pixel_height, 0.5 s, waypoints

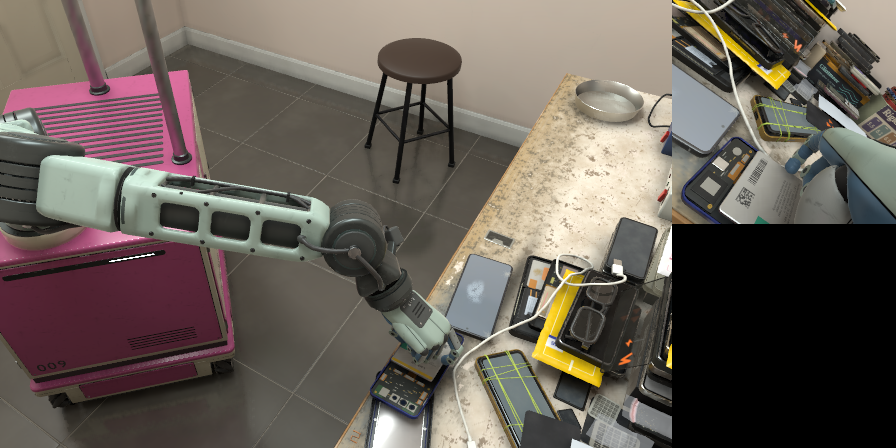R 123 673 438, 4 100 1, 83 -3 -56, 36, tips 14 6 96, 13 72 97, 5 38 53, -9 36 47, -18 35 43. Camera 698, 0 69 72, 100 0 0

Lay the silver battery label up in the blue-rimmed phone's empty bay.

R424352021505500496485t500512499i501488498m500500501r500499501l500500500
